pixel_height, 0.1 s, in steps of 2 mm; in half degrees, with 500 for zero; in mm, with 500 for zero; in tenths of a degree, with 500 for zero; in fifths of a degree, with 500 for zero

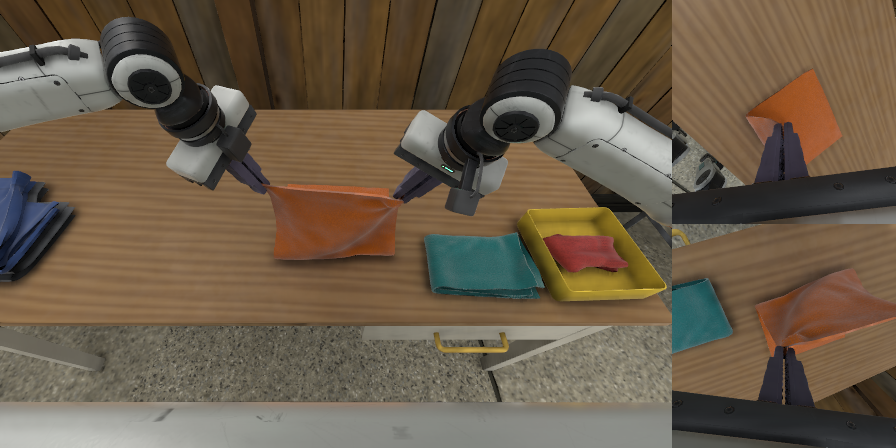R 119 381 338, -19 91 37, -87 -33 36, 4. L -137 382 359, 19 94 28, 39 -33 86, 3. Base. Head 0 55. Camera 1351, 0 81 58, 100 0 0

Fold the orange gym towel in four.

R401186479503503501498 L263178479504503501499 B500500500
